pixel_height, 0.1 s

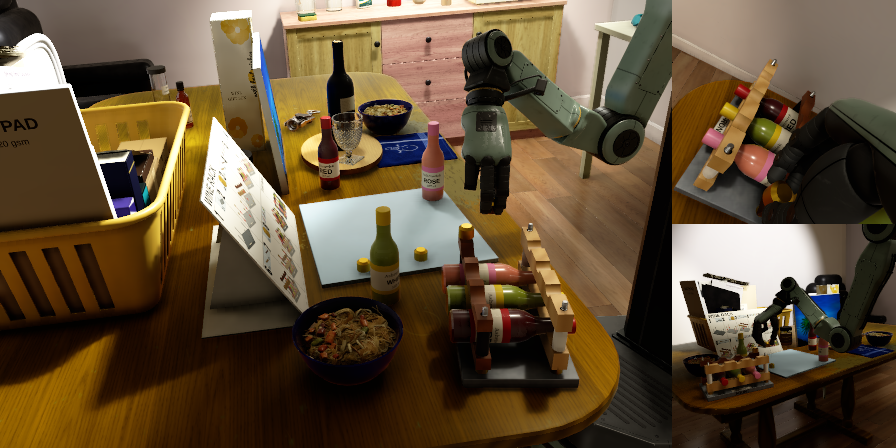R 247 494 977, 0 100 1, -20 1 -98, 18, tips 20 38 149, 31 74 150, 8 76 150, -14 52 67. Base. Camera 666, -3 47 88, 100 6 0

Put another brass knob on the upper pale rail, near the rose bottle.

R507203177499484500486t501512496i499494498m500495498r500500500 B500500500
